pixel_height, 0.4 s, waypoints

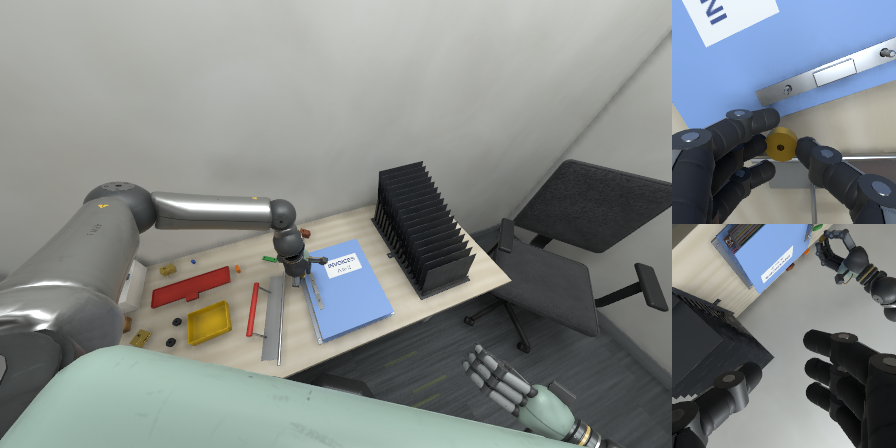R 309 556 90, -56 26 79, -71 -64 -29, 32, tips 0 -26 145, 23 23 147, 0 24 147, -23 24 146. L -121 697 360, 0 99 12, -11 12 -99, 19, tips 0 17 144, 23 -12 145, 0 -20 147, -23 -13 145. Base. Head 10 50. Camera 796, 0 77 64, 100 0 0

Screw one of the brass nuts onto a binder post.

R478356240500500500501t500500500i500500500m500500500r500500500 L301273098500499500485t500493498i500500500m500512496r500500500 B500500500
